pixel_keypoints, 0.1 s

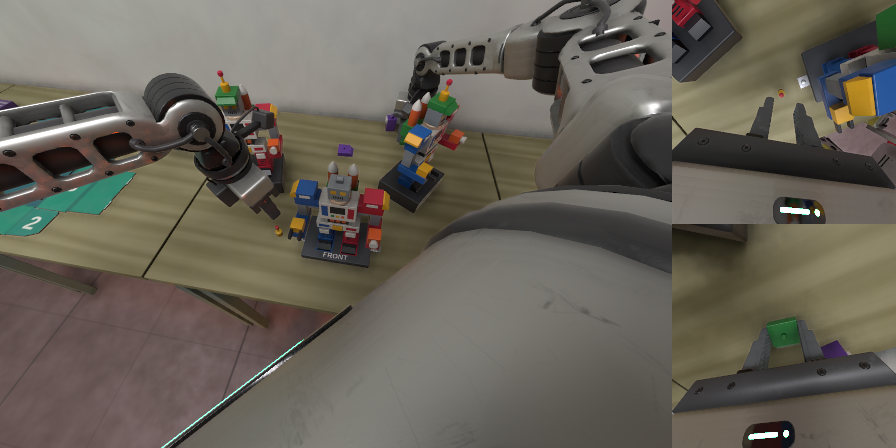R 214 -255 690, 0 54 84, -94 -28 18, 37. L -129 -33 434, 15 41 90, 71 59 -38, 29. Base. Head -36 57. Camera 455, 0 -54 -84

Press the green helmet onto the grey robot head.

R582312500577374501562369499 L403430585441496560429472563 B500500500
